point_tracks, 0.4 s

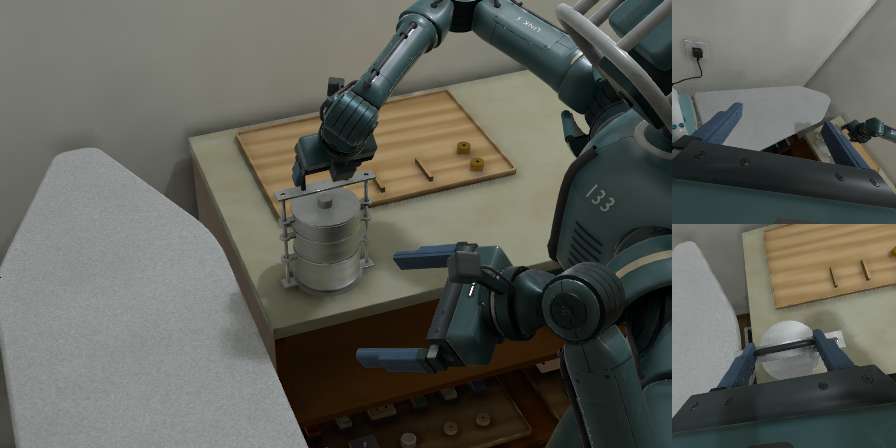R -18 -82 1753, -19 31 93, 93 -24 27, 78. L 54 84 1128, -80 7 59, 33 -77 54, 110. Base. Camera 1199, -2 -80 -60
0: (338.1, 141.5, 1.641)
1: (293.8, 177.7, 1.740)
2: (352.2, 163.8, 1.766)
10: (494.5, 303.3, 1.057)
11: (408.0, 255.7, 1.163)
12: (368.5, 360.9, 1.093)
base: (0.000, 0.000, 0.000)

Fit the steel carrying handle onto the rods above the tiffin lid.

0: (337.9, 146.4, 1.648)
1: (296.8, 181.5, 1.748)
2: (349.1, 169.1, 1.772)
10: (494.7, 303.3, 1.057)
11: (408.1, 255.7, 1.163)
12: (368.7, 360.9, 1.093)
